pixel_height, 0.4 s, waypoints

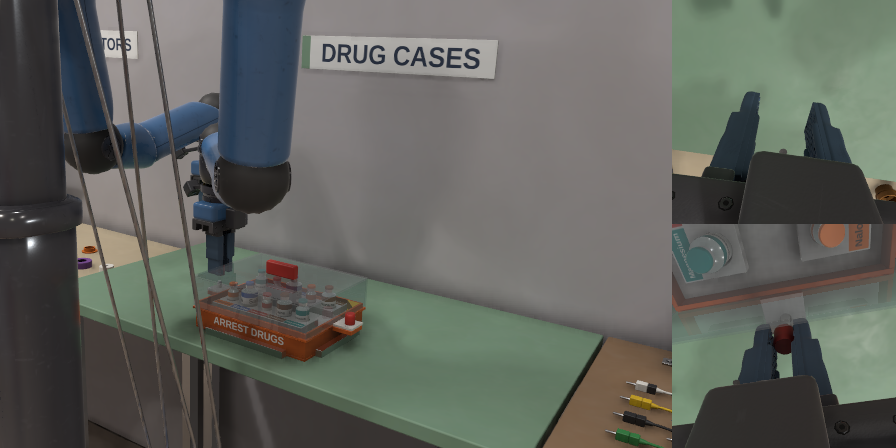R -194 366 1148, 0 100 0, -53 0 -85, 16. L -244 326 1365, 0 100 1, -53 1 -85, 38. Base. Camera 449, 1 23 97, 100 -5 0

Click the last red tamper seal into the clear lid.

R219267078500500500484 L213216123 B500500500
